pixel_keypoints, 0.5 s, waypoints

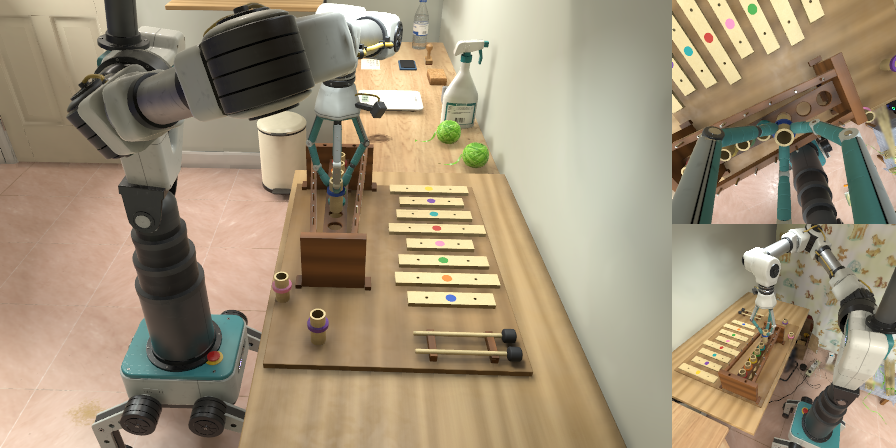R 1 -79 1038, -1 82 57, -87 27 -41, 20, tips 0 -16 199, 14 8 199, -15 9 199. Base. Camera 699, 0 -82 -57

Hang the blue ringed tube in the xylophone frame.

R500383523505461519494467525t500512496i484491494m516490494 B500501500
